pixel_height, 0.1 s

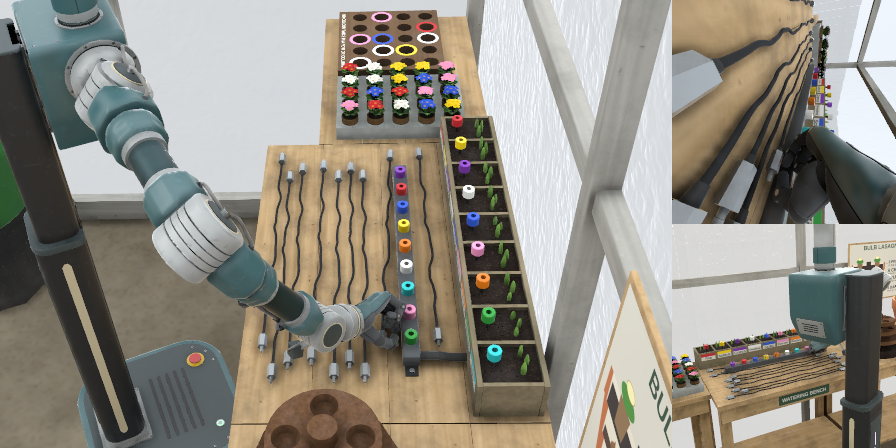R 83 1180 995, 74 67 -6, 10 -2 99, 0, tips 17 36 106, 19 58 108, 6 43 74, -10 40 66, -22 39 59. Base. Camera 1192, -2 67 74, 100 3 0

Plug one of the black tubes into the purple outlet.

R397337004500500500500t499500501i500500501m500500500r500500499l500500500 B500500500
